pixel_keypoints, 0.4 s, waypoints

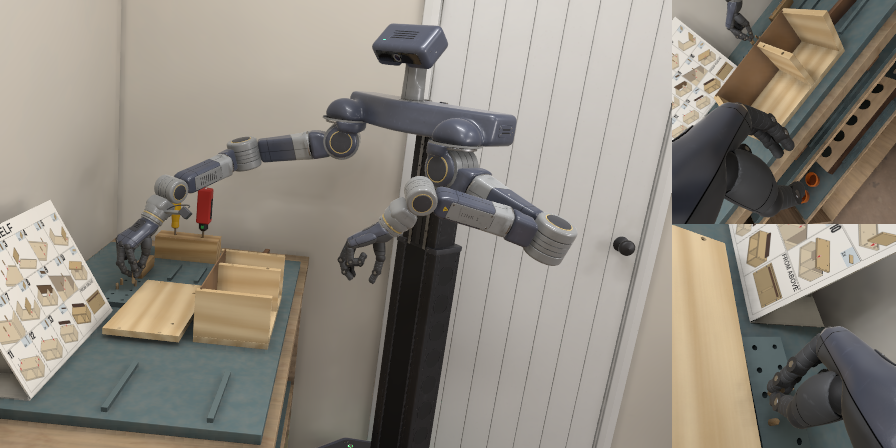R -520 124 1672, -11 96 25, -64 13 -76, 0, tips 15 38 124, 23 48 125, 7 56 125, -10 40 64, -22 39 57. L 59 117 1474, -10 96 24, 93 18 -33, 34, tips 15 -22 125, 24 -71 125, 6 -71 126, -10 -40 66, -22 -39 60. Base. Camera 678, 10 -96 -25

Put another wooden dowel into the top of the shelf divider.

R348457478349524482343528475t500501500i501504501m500498499r500500500l500500500 L531499500537579499513571501t500500500i500500500m500500500r500500500l500500500 B500500500
